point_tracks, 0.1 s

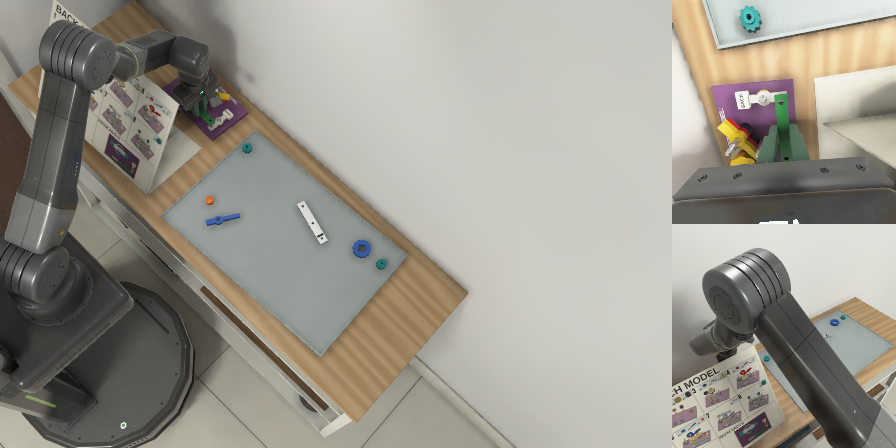R -361 -304 1669, -11 38 92, -70 63 -34, 15. Base. Camera 2376, 11 -37 -92
0: (194.7, 82.2, 1.559)
1: (204.0, 104.8, 1.675)
2: (193.8, 112.3, 1.663)
base: (0.000, 0.000, 0.000)

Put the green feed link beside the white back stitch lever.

0: (194.9, 83.0, 1.561)
1: (202.0, 107.1, 1.675)
2: (196.2, 111.4, 1.668)
